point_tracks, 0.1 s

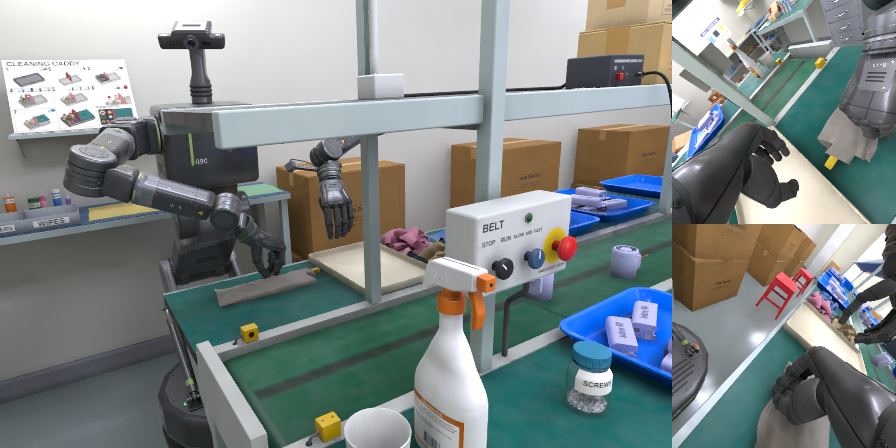R -172 131 1217, 6 96 29, 80 -22 55, 0, tips 15 35 123, 23 46 124, 5 43 123, -10 42 56, -22 42 51. L -13 21 1223, 5 96 26, -19 -25 95, 35, tips 15 -22 124, 21 -72 125, 4 -72 125, -13 -73 122, -28 -74 109. Base. Camera 461, -5 -96 -27
0: (264.7, 229.5, 1.182)
1: (266.2, 274.0, 1.211)
2: (272.9, 271.9, 1.222)
3: (0.015, 0.035, 0.123)
4: (0.023, 0.046, 0.124)
5: (0.005, 0.043, 0.123)
6: (-0.010, 0.042, 0.056)
7: (-0.022, 0.042, 0.051)
10: (327.6, 186.3, 1.191)
11: (328.1, 228.3, 1.249)
12: (331.9, 233.8, 1.196)
13: (0.015, -0.022, 0.124)
14: (0.021, -0.072, 0.125)
15: (0.004, -0.072, 0.125)
16: (-0.013, -0.073, 0.122)
17: (-0.028, -0.074, 0.109)
base: (0.000, 0.000, 0.000)

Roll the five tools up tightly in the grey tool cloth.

0: (264.7, 229.5, 1.182)
1: (266.3, 274.0, 1.211)
2: (273.0, 271.8, 1.222)
3: (0.017, 0.049, 0.119)
4: (0.021, 0.040, 0.121)
5: (0.005, 0.039, 0.121)
6: (-0.011, 0.042, 0.056)
7: (-0.021, 0.041, 0.052)
10: (327.5, 186.3, 1.191)
11: (328.1, 228.3, 1.249)
12: (331.8, 233.8, 1.196)
13: (0.015, -0.022, 0.125)
14: (0.021, -0.071, 0.125)
